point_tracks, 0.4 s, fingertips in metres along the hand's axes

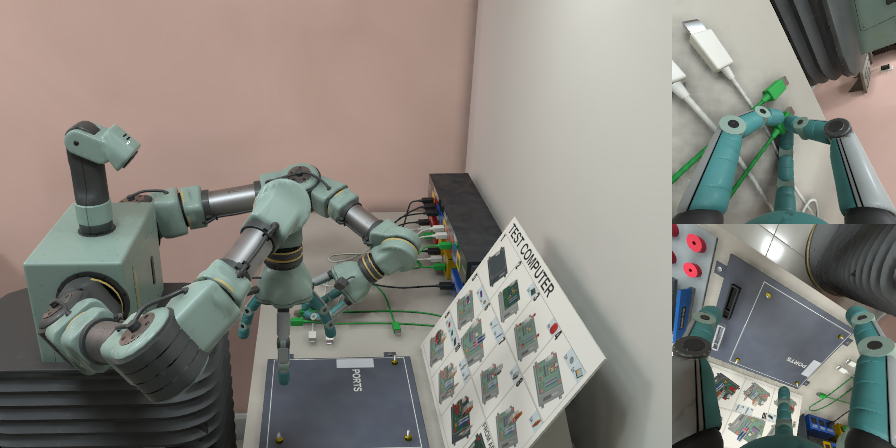R -79 193 1138, 0 91 41, -2 -41 91, 142, tips 0 -82 147, 71 41 147, -71 41 147. L -58 183 1526, -80 55 22, -59 -73 -34, 6, tips 0 8 142, 14 -1 143, -11 -3 143. Base. Camera 805, 0 -91 -41
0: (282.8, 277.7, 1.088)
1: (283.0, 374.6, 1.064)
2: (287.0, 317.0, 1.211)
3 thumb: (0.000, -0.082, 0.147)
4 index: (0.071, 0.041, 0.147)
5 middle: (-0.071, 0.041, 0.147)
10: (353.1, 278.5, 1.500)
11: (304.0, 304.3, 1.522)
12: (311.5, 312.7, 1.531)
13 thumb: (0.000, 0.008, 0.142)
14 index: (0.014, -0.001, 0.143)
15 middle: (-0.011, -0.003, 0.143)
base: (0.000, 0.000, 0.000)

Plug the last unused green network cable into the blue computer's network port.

0: (283.0, 277.6, 1.089)
1: (283.2, 374.5, 1.064)
2: (287.2, 317.0, 1.212)
10: (352.6, 276.4, 1.498)
11: (303.0, 301.7, 1.519)
12: (311.2, 311.0, 1.529)
13 thumb: (0.000, -0.006, 0.134)
14 index: (-0.014, 0.008, 0.127)
15 middle: (0.014, 0.008, 0.126)
